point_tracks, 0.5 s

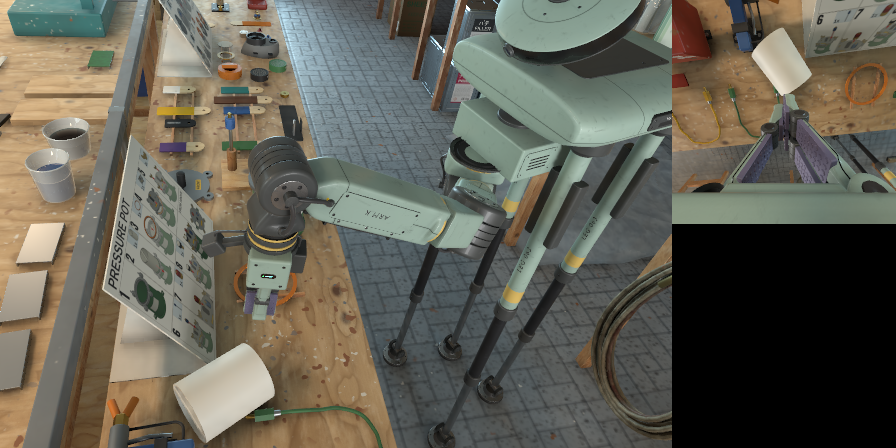R -111 123 729, -20 72 66, -6 -68 73, 0. Base. Camera 879, 10 -73 -67
0: (268.5, 250.9, 0.650)
1: (258.7, 312.9, 0.722)
2: (259.3, 301.8, 0.737)
base: (0.000, 0.000, 0.000)

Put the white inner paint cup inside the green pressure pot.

0: (268.3, 251.1, 0.651)
1: (258.5, 313.1, 0.722)
2: (259.2, 302.0, 0.737)
base: (0.040, 0.071, -0.002)
